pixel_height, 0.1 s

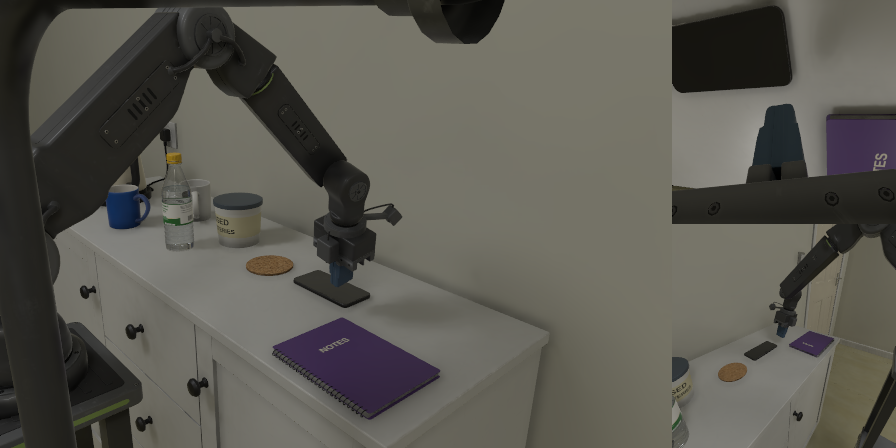R 21 392 882, -2 97 26, 70 20 -69, 0. Camera 464, 1 32 95, 100 -3 0

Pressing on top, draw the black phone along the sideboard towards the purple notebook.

R336263070501500500501
